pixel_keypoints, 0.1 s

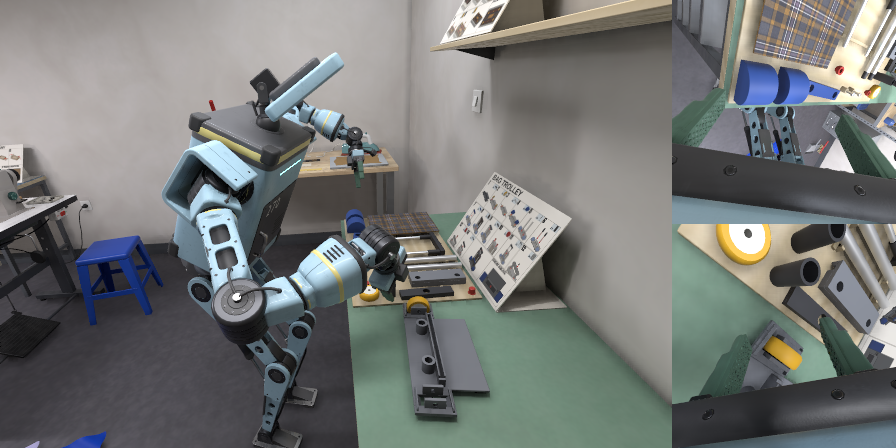R 157 159 912, 32 55 78, 47 -80 37, 69. L 105 -189 1513, 11 97 -21, 6 -21 -98, 110. Base. Camera 1403, -7 -91 -40

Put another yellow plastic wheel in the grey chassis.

R540555513550609505555563515 L519396500 B500500500
